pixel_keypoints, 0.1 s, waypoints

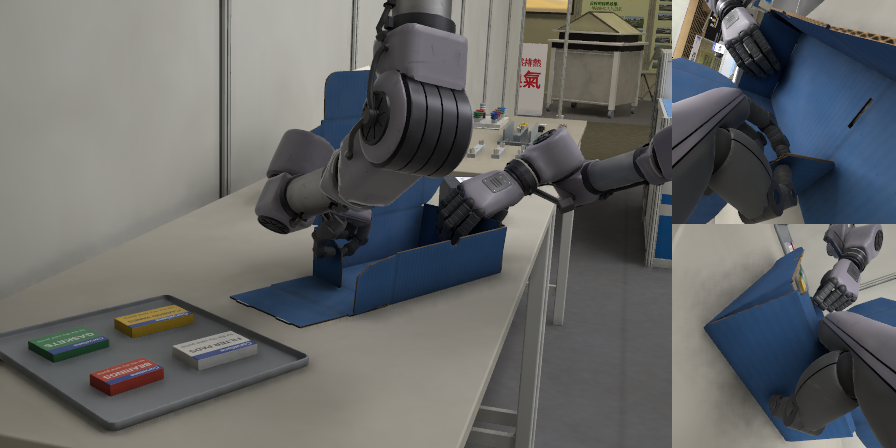R 204 33 1516, -51 75 42, -67 -4 -74, 14, tips 14 36 122, 22 65 125, 5 65 125, -12 64 121, -31 63 110. L -2 47 1362, -24 74 63, -77 25 -59, 0, tips 15 -37 108, 21 -49 110, 5 -45 63, -12 -43 55, -28 -40 51. Base. Camera 1242, 3 -97 -24

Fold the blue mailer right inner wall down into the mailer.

R661445500624527496617526502t506527487i499483494m500493497r500497499l500497499 L517457501493550500503545500t508480491i499523474m500501500r500502501l500500500 B500500500
